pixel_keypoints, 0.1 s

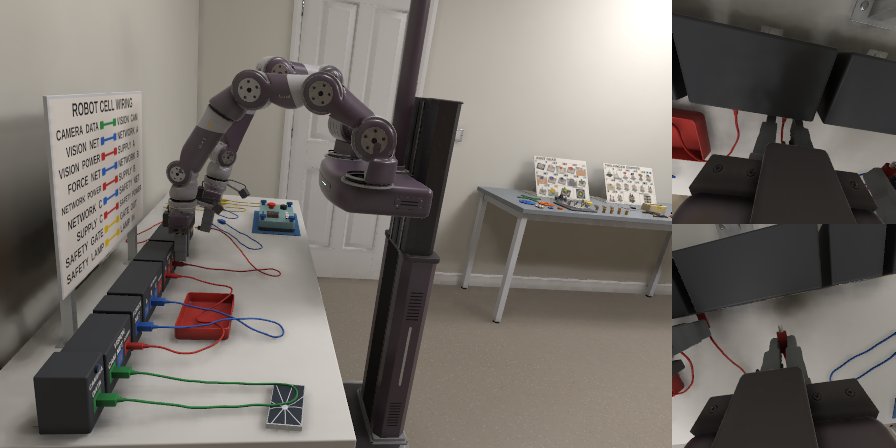R -387 8 1263, -28 92 26, -14 -31 94, 11. L -411 80 1131, -12 95 29, -14 -31 94, 22. Base. Camera 1322, 12 -95 -29

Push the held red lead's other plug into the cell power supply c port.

R375458479365517483367513475 L354466480355527484352537476 B500500500
